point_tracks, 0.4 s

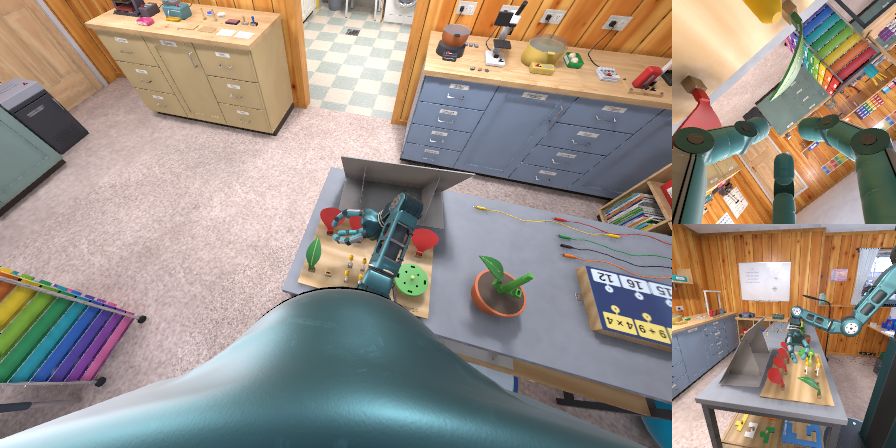R 8 23 777, -88 20 43, -47 -25 -85, 30, tips 0 -23 153, 20 11 152, -20 12 152. Base. Camera 819, 0 -53 -85
0: (373.3, 222.9, 0.726)
1: (341.0, 232.0, 0.798)
2: (333.9, 228.5, 0.756)
3: (0.000, -0.023, 0.153)
4: (0.020, 0.011, 0.152)
5: (-0.020, 0.012, 0.152)
base: (0.000, 0.000, 0.000)

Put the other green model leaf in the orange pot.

0: (366.0, 221.9, 0.738)
1: (335.4, 236.8, 0.802)
2: (329.2, 236.8, 0.756)
3: (0.000, -0.023, 0.152)
4: (0.021, 0.012, 0.152)
5: (-0.020, 0.011, 0.152)
